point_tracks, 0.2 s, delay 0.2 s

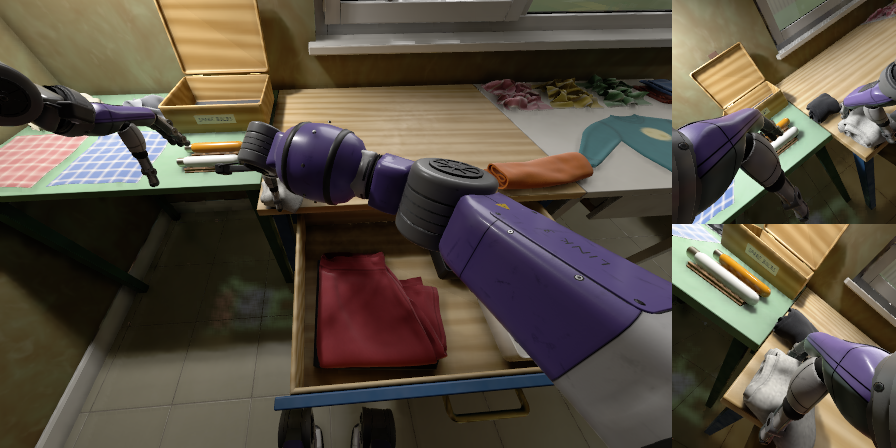R -148 -89 595, 0 60 80, -11 -79 60, 96, tips 15 -12 123, 21 99 125, 4 100 125, -13 100 122. L -342 -132 458, 10 54 83, -11 84 -53, 96, tips 15 13 123, 21 -105 124, 4 -106 125, -12 -106 122. Base. Head 0 53. Camera 1217, 0 -61 -79
0: (268.5, 150.4, 0.500)
1: (278.3, 205.6, 0.560)
2: (280.2, 174.9, 0.630)
3: (0.015, -0.012, 0.123)
4: (0.021, 0.099, 0.125)
5: (0.004, 0.100, 0.125)
6: (-0.013, 0.100, 0.122)
10: (113.9, 99.7, 0.358)
11: (152.5, 179.3, 0.427)
12: (181.6, 140.3, 0.489)
13: (0.015, 0.013, 0.123)
14: (0.021, -0.105, 0.124)
15: (0.004, -0.106, 0.125)
16: (-0.012, -0.106, 0.122)
base: (0.000, 0.000, 0.000)
head: (0.000, 0.919)

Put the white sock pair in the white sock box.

0: (268.5, 150.4, 0.500)
1: (278.7, 200.4, 0.571)
2: (280.0, 179.2, 0.619)
3: (0.015, 0.008, 0.124)
4: (0.021, 0.080, 0.125)
5: (0.004, 0.081, 0.125)
6: (-0.013, 0.081, 0.121)
14: (0.021, -0.105, 0.125)
16: (-0.012, -0.107, 0.122)
